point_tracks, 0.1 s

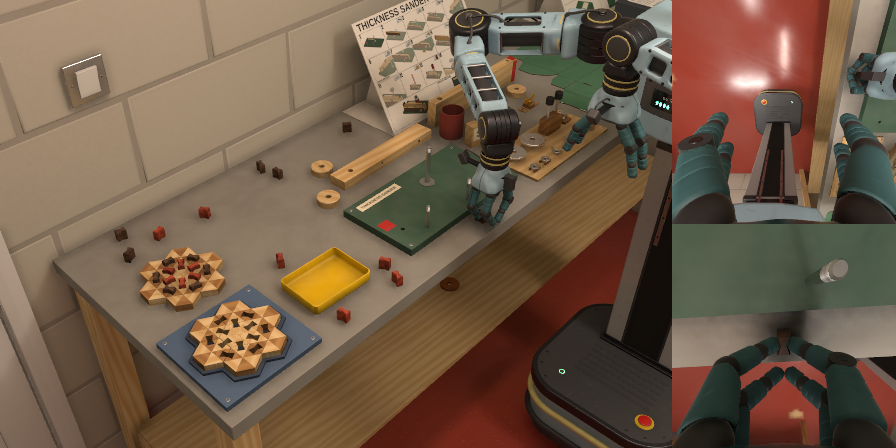R 330 -19 1594, 4 79 61, 75 -43 51, 6, tips 19 -11 131, 19 11 131, -19 8 130, -19 -8 130. L 501 -131 1374, 3 79 61, -70 -42 58, 112, tips 19 66 131, 19 -66 131, -19 -66 131, -19 66 131. Base. Camera 1001, -3 -79 -61
0: (492.6, 167.9, 1.520)
1: (483.6, 216.9, 1.587)
2: (491.2, 211.9, 1.600)
3: (0.019, -0.011, 0.131)
4: (0.019, 0.011, 0.131)
5: (-0.019, 0.008, 0.130)
6: (-0.019, -0.008, 0.130)
10: (616.5, 95.2, 1.301)
11: (572.4, 140.2, 1.412)
12: (636.6, 166.1, 1.336)
13: (0.019, 0.066, 0.131)
14: (0.019, -0.066, 0.131)
15: (-0.019, -0.066, 0.131)
16: (-0.019, 0.066, 0.131)
base: (0.000, 0.000, 0.000)

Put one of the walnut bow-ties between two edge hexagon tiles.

0: (493.0, 164.3, 1.515)
1: (484.8, 213.0, 1.584)
2: (490.8, 209.1, 1.594)
3: (0.019, -0.008, 0.130)
4: (0.019, 0.005, 0.129)
5: (-0.019, 0.005, 0.129)
6: (-0.019, -0.006, 0.129)
10: (616.4, 95.3, 1.300)
11: (572.3, 140.3, 1.412)
12: (636.6, 166.2, 1.336)
